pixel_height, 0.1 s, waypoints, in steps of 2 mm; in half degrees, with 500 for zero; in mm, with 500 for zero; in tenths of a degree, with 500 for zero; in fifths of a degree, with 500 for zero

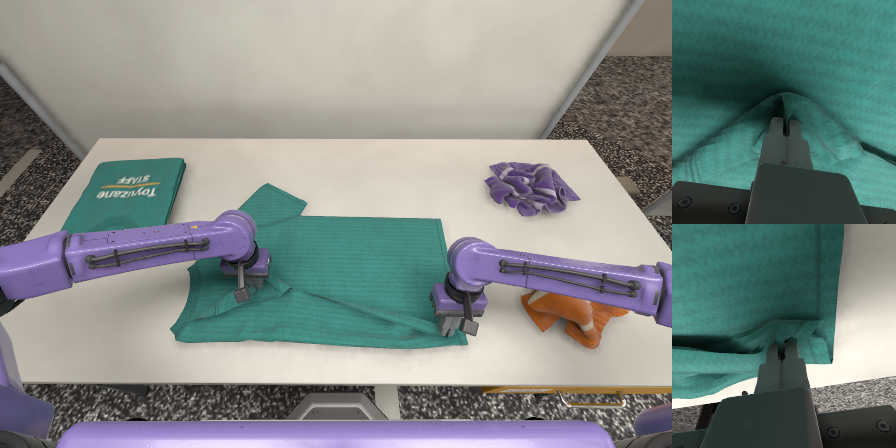R 246 666 191, -1 96 -29, 100 0 -2, 5. L -193 661 299, 0 100 0, 100 0 -1, 4. Base. Head 0 54. Camera 1474, 0 81 58, 100 0 0

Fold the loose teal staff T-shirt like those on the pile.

R445326404500500500501 L255281407500499500496 B500500500 E495499
